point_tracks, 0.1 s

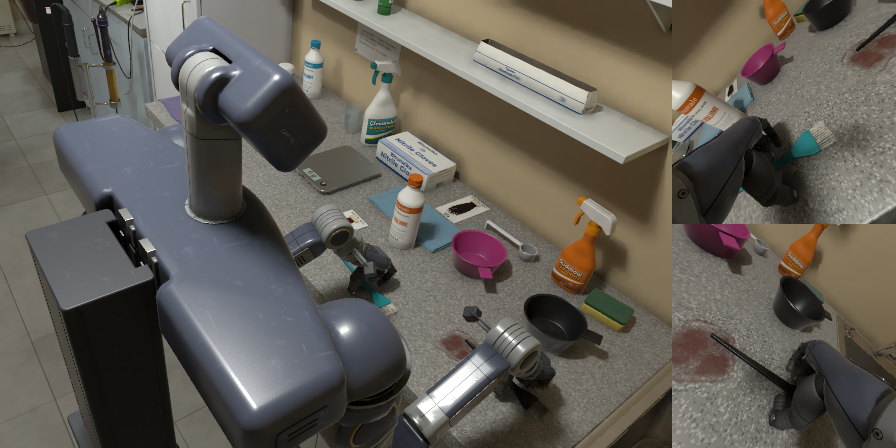R 342 312 1092, -11 78 62, 80 -30 52, 23, tips 16 20 107, 17 73 107, 6 43 74, -10 40 66, -21 39 60. L 75 147 1255, -11 78 62, -85 25 -46, 23, tips 16 -20 107, 16 -74 107, 6 -43 74, -10 -40 66, -21 -39 59. Base. Camera 1797, 10 -78 -62
0: (530.2, 343.4, 1.018)
1: (503.3, 388.1, 1.081)
2: (517.3, 378.2, 1.103)
3: (0.016, 0.020, 0.107)
4: (0.017, 0.073, 0.107)
5: (0.006, 0.043, 0.074)
6: (-0.010, 0.040, 0.066)
7: (-0.021, 0.039, 0.060)
10: (376.7, 248.4, 1.181)
11: (360.5, 291.6, 1.245)
12: (376.5, 285.8, 1.265)
13: (0.016, -0.020, 0.107)
14: (0.016, -0.074, 0.107)
15: (0.006, -0.043, 0.074)
16: (-0.010, -0.040, 0.066)
17: (-0.021, -0.039, 0.059)
base: (0.000, 0.000, 0.000)

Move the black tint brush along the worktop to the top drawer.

0: (530.0, 344.0, 1.019)
1: (503.1, 388.6, 1.082)
2: (517.0, 378.8, 1.104)
3: (0.016, 0.021, 0.107)
4: (0.016, 0.073, 0.107)
7: (-0.021, 0.039, 0.059)
10: (376.7, 249.0, 1.182)
11: (360.4, 292.2, 1.245)
12: (376.5, 286.3, 1.266)
15: (0.006, -0.044, 0.074)
16: (-0.010, -0.041, 0.066)
